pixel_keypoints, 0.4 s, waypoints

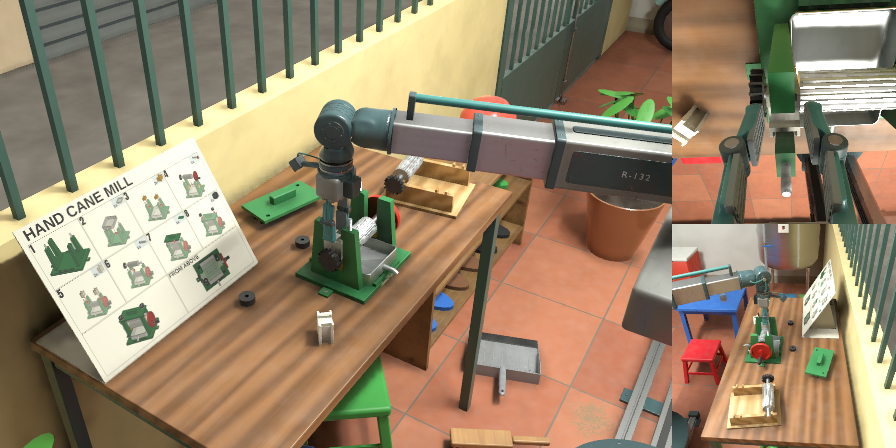R 0 10 1343, 0 83 56, 55 -47 69, 33. Camera 883, 0 -84 -55

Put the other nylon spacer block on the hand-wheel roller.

R497384444485478447508461447
